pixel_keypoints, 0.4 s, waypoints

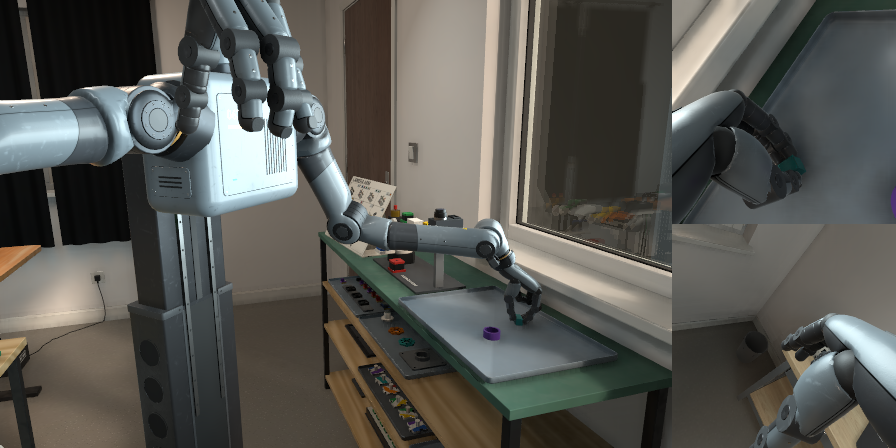R -75 -79 347, 3 98 21, 77 11 -63, 96, tips 17 -13 122, 29 106 123, 6 107 125, -18 107 121. L 460 231 1187, -8 97 23, -98 -11 14, 11, tips 17 -32 123, 25 -59 125, 6 -59 125, -13 -40 65. Base. Camera 515, -2 -98 -21

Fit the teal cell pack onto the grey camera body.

R385105500t500500500i500500500 L691518487678586487687588488t504467486i499517493m500516492r500500496 B500500500
